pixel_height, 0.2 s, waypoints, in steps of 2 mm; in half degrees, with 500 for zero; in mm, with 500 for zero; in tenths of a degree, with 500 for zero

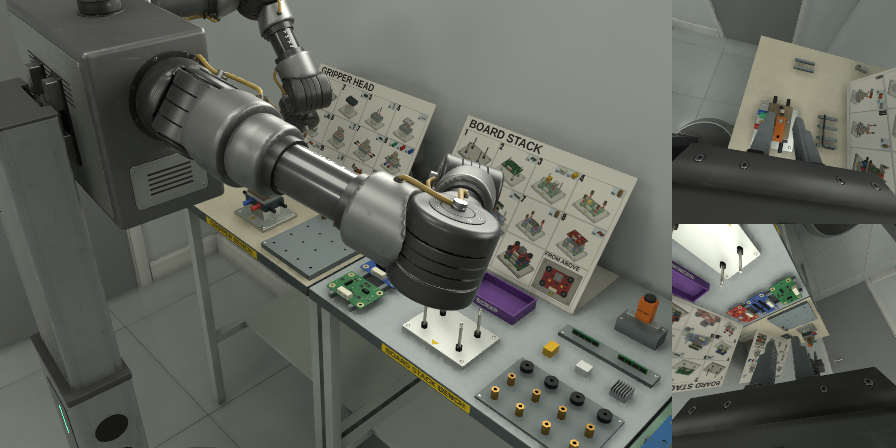R 110 667 981, -27 71 66, -92 1 -38, 21. L -176 739 1436, -43 77 48, 75 0 66, 26. Base. Camera 1774, -1 54 84, 100 1 0

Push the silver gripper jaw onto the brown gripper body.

R403237554 L265153523500500500500 B500500500
